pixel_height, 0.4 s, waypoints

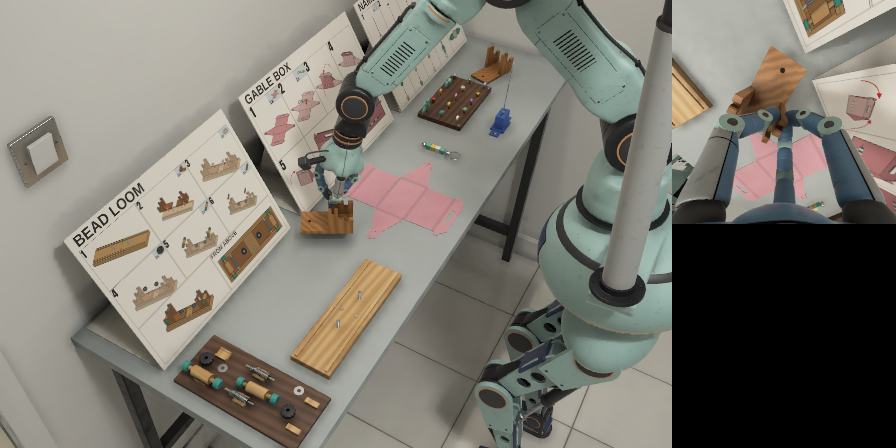R -10 973 1060, -19 98 0, -2 0 100, 3, tips 0 -13 146, 6 5 145, -6 5 144. Base. Camera 1070, 0 71 71, 100 0 0

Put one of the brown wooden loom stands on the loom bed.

R343212115500448492498t500518490i489485489m510487491
